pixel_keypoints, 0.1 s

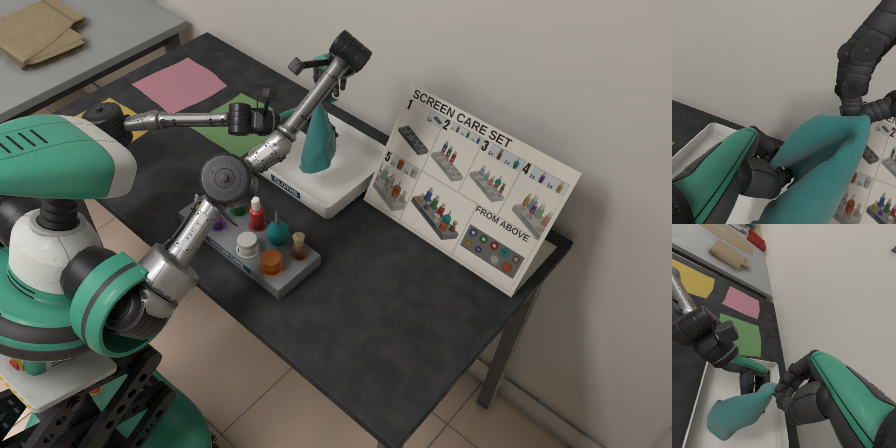R -24 -278 1392, -2 61 79, -31 -76 57, 0, tips 15 44 122, 21 57 125, 4 55 124, -13 53 122, -28 55 109. L -13 -207 1510, 82 55 15, -36 70 -61, 0, tips 16 -45 122, 21 -54 125, 4 -48 124, -13 -47 122, -28 -50 109. Base. Camera 1124, 1 -66 -75

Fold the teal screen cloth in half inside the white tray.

R489243500t503513494i499490496m500498499r500500500l500500500 L452325500491374499496364501t502484493i499509496m501504498r500500500l501500500 B500500500
